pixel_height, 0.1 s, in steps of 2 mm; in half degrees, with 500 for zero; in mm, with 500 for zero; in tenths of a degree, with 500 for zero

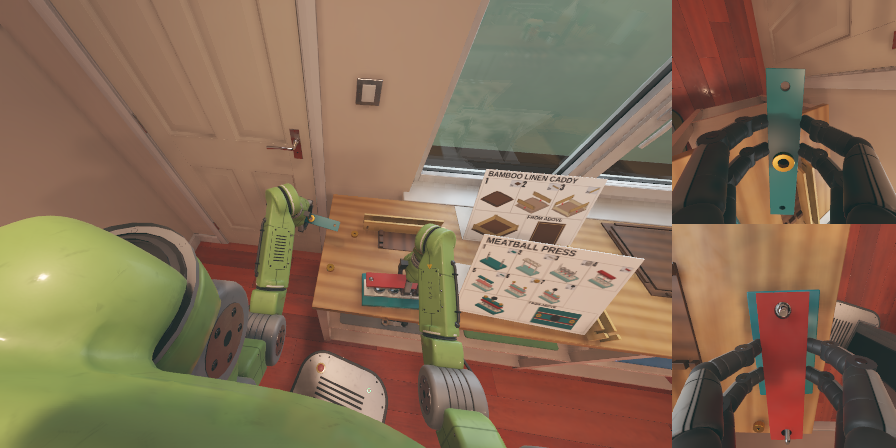R 237 719 283, -2 100 0, -7 0 -100, 41, tips 18 -28 146, 18 29 146, -18 29 146, -18 -28 146. L -119 635 495, 5 87 50, 29 -49 82, 29, tips 18 23 146, 18 -23 146, -18 -23 146, -18 23 146. Base. Camera 1605, 0 81 59, 100 0 0

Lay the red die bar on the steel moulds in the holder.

R406281443501499501485t500526490i500462483m500464485r500535486 L302215486500500500485t500477491i500534483m500536482r500464483 B500500500
